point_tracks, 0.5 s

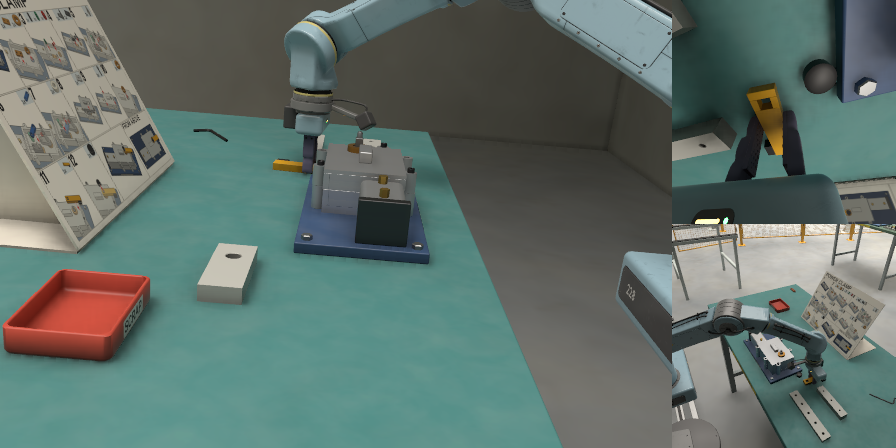R -45 -97 1247, -8 95 31, -12 30 -95, 23. Base. Camera 317, 8 -95 -31
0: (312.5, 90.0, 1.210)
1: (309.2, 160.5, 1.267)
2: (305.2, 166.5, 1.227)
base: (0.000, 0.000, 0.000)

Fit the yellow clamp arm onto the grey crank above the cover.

0: (317.7, 61.7, 1.187)
1: (315.0, 135.6, 1.240)
2: (309.3, 139.3, 1.209)
